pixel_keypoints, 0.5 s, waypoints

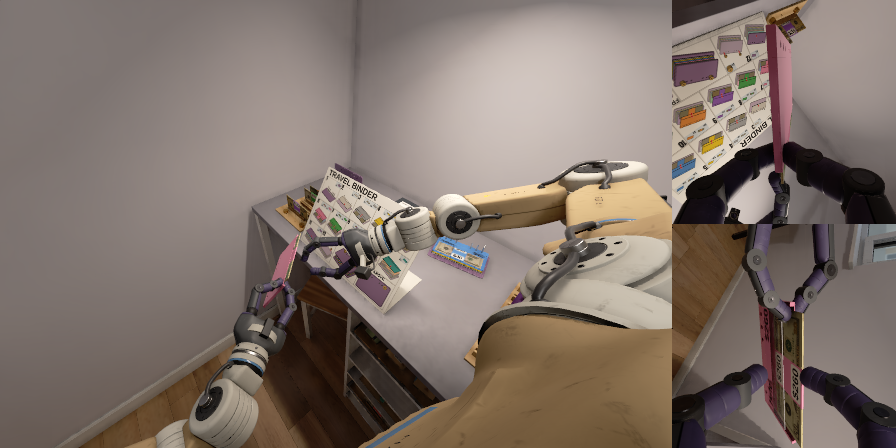R -54 88 559, -89 34 31, -45 -77 -44, 24, tips 0 -21 146, 0 20 146. L -117 130 538, 14 -55 82, -80 -55 -23, 0, tips 0 5 144, 0 -8 146. Base. Head -40 39. Camera 670, 0 -77 -63

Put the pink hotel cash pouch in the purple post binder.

R517527487476569491463546487t500500500i500500500 L422667499441585495447594502t500472480i500541468 B500500500 E501500
